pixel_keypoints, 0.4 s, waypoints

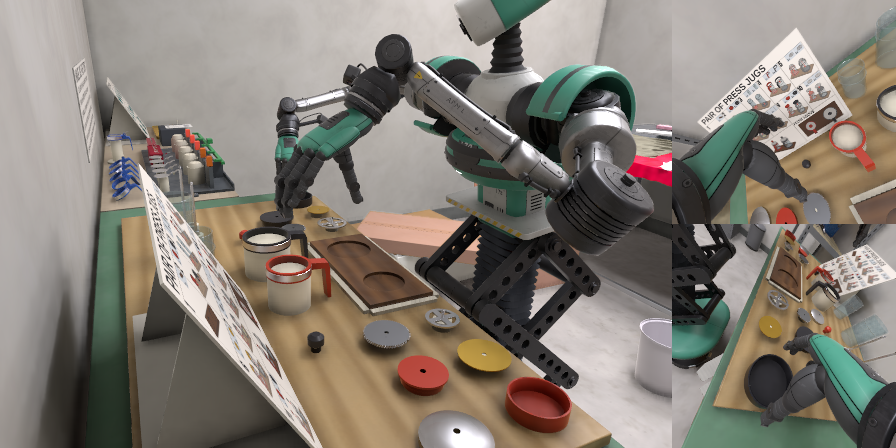R -114 -109 1375, -1 93 36, 15 36 -92, 96, tips 15 -12 123, 23 106 124, 6 106 125, -10 40 67, -21 39 60. L -22 -34 715, -1 93 36, 92 -13 38, 96, tips 15 12 123, 21 -106 124, 4 -106 125, -13 -107 122, -28 -104 102. Base. Camera 466, 1 -93 -36

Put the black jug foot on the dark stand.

R458397508t500500500i500500500r500500500l500500500 L484341500 B500500500
